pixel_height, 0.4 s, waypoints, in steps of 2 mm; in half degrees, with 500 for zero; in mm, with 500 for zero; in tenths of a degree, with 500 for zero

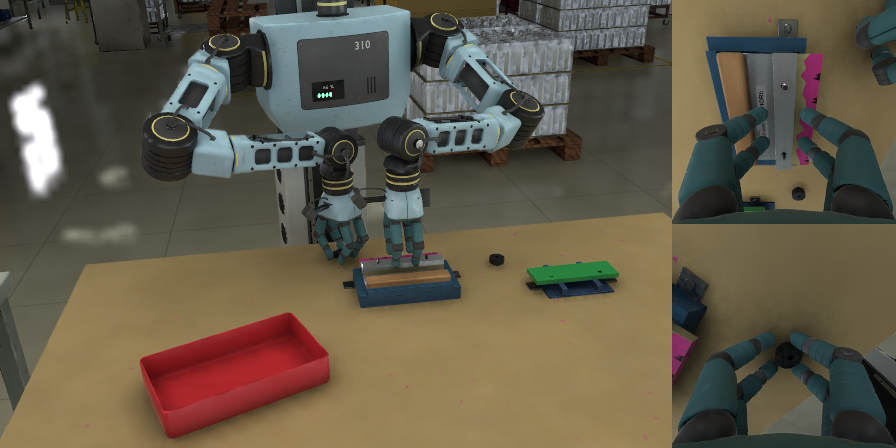R -18 617 1212, 1 100 -1, -72 1 69, 14, tips 18 -17 130, 19 14 130, -19 15 130, -19 -15 131. L 96 573 1111, 0 100 0, -11 0 99, 33, tips 19 24 131, 19 -24 131, -19 -24 131, -19 24 131. Base. Camera 1412, -2 42 91, 100 5 0

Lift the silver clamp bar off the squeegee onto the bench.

R341251398500500500525t501491500i500517501m500516501r500490501 L402257414500500500499i500500500m500499500r500500500
